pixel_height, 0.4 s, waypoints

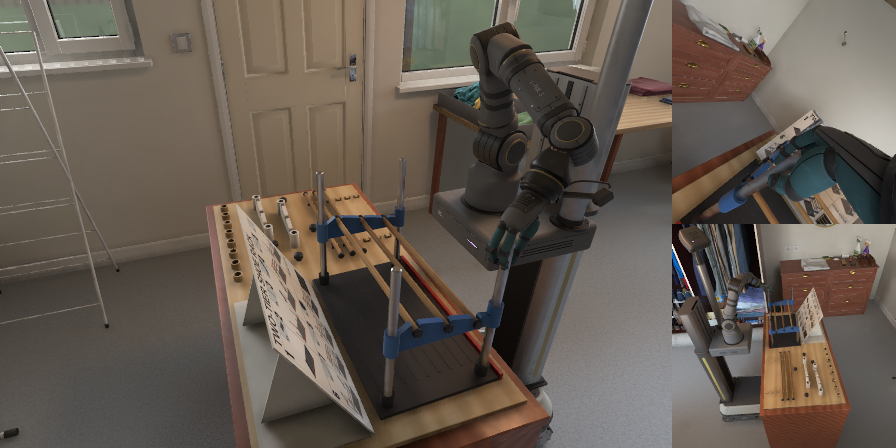R 273 418 570, -11 99 -9, -84 -14 -53, 9, tips 13 30 104, 19 53 103, 3 51 102. Base. Camera 704, -1 51 86, 100 2 0

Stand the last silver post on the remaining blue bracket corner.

R509248308500500500505t500497500i500503500m500503500 B500500500
